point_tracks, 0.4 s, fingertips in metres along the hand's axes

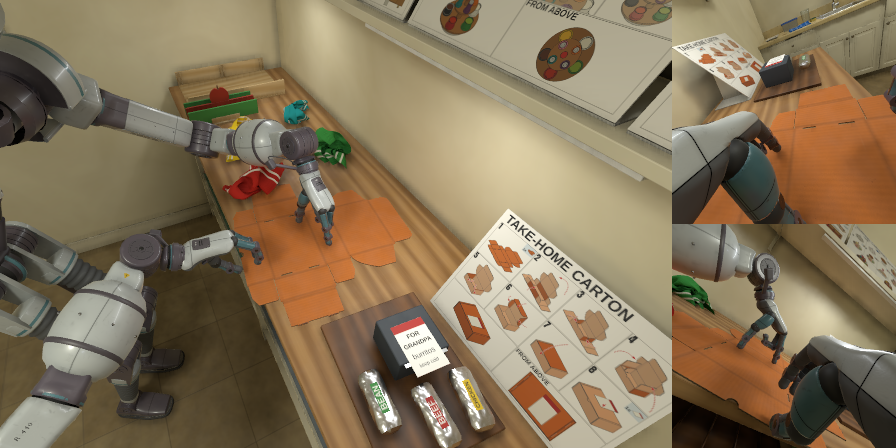R -240 101 964, 48 49 73, 81 -57 -16, 40, tips 21 28 153, 30 88 155, 6 89 154. L -66 14 1079, -13 79 60, -71 -50 49, 74, tips 22 6 153, 22 -122 155, 9 -54 93. Base. Camera 1659, 2 -71 -70
0: (211.4, 240.6, 0.876)
1: (235.8, 267.2, 0.969)
2: (253.2, 254.7, 0.959)
3 thumb: (0.021, 0.028, 0.153)
4 index: (0.030, 0.088, 0.155)
5 middle: (0.006, 0.089, 0.154)
10: (317.2, 193.9, 1.007)
11: (302.3, 219.8, 1.102)
12: (324.0, 235.9, 1.056)
13 thumb: (0.022, 0.006, 0.153)
14 index: (0.022, -0.122, 0.155)
15 middle: (0.009, -0.054, 0.093)
base: (0.000, 0.000, 0.000)

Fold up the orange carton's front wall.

0: (211.4, 240.5, 0.876)
1: (235.8, 267.2, 0.969)
2: (253.2, 254.7, 0.959)
3 thumb: (0.022, 0.028, 0.153)
4 index: (0.030, 0.088, 0.154)
10: (317.2, 195.1, 1.010)
11: (302.4, 220.8, 1.105)
12: (324.1, 237.0, 1.059)
13 thumb: (0.022, 0.007, 0.153)
14 index: (0.022, -0.123, 0.154)
